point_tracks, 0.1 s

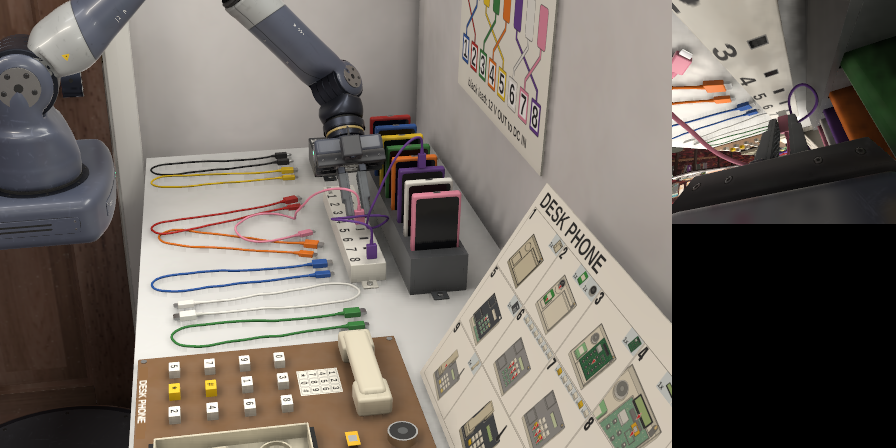R 35 -22 1532, 15 94 -30, 98 -11 14, 15. Base. Camera 1535, -1 -90 -44
0: (345.3, 140.8, 1.568)
1: (346.3, 210.4, 1.530)
2: (367.6, 208.0, 1.535)
base: (0.000, 0.000, 0.000)

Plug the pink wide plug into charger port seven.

0: (346.4, 144.7, 1.555)
1: (352.2, 214.5, 1.518)
2: (364.8, 212.9, 1.521)
